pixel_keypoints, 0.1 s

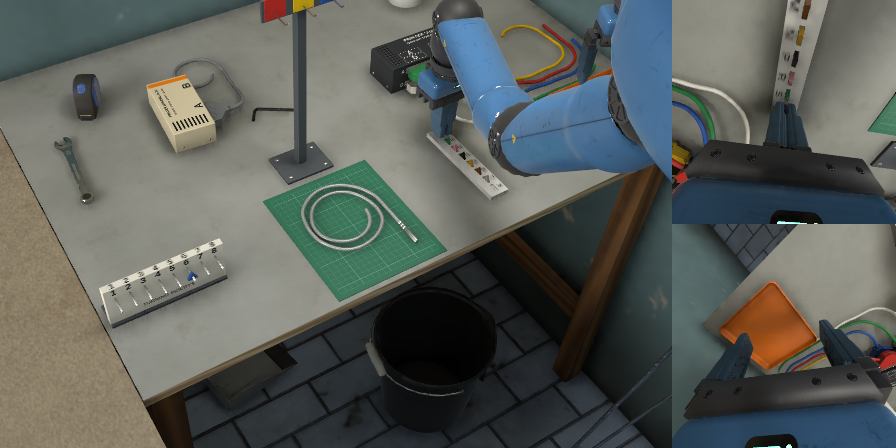R 467 -252 1443, -3 68 73, -100 3 -6, 94. L 186 -171 1506, -2 68 74, -85 37 -37, 4. Base. Camera 1013, 2 -68 -73

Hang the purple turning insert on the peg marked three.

R794185500 L612265494599350495608346493 B500500500
